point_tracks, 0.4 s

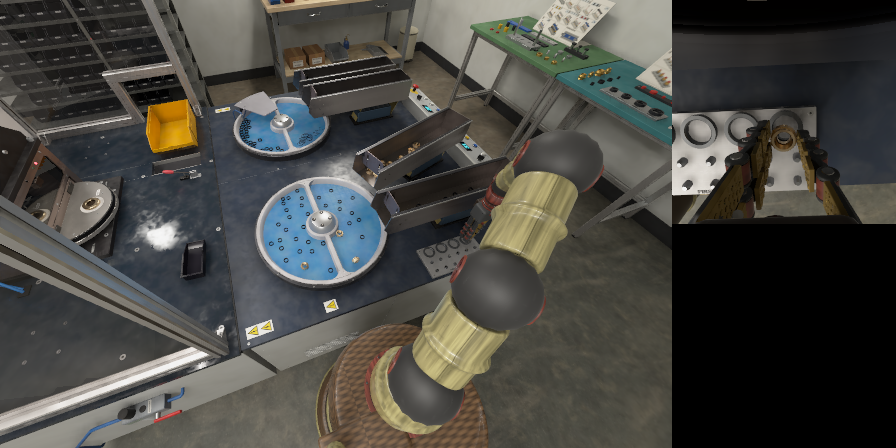R 522 40 1026, 0 58 81, 94 -27 19, 29. Base. Camera 899, 0 -58 -81
0: (483.0, 214.4, 0.929)
1: (463.7, 235.0, 1.022)
2: (474.3, 231.5, 1.031)
base: (0.000, 0.000, 0.000)

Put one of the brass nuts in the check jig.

0: (482.5, 214.6, 0.930)
1: (464.1, 234.8, 1.024)
2: (473.0, 231.9, 1.032)
